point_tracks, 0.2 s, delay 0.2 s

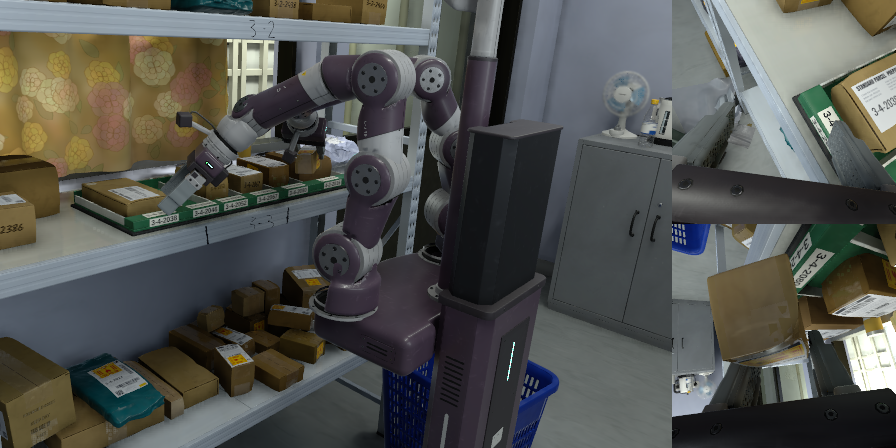R -63 -174 1492, 6 37 93, -99 -12 11, 48. L -317 -50 1185, -73 68 9, -20 -34 92, 94. Base. Camera 956, 7 -95 -31
0: (302.8, 124.2, 1.381)
1: (322.5, 151.5, 1.488)
2: (294.5, 148.6, 1.496)
10: (212.9, 153.2, 1.175)
11: (169.1, 188.1, 1.238)
12: (166.5, 206.0, 1.133)
base: (0.000, 0.000, 0.000)

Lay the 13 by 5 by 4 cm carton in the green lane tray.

0: (263.7, 114.7, 1.337)
1: (270.4, 141.1, 1.453)
2: (245.0, 139.8, 1.440)
10: (186.0, 166.2, 1.108)
11: (134.4, 205.7, 1.150)
12: (142.7, 225.5, 1.053)
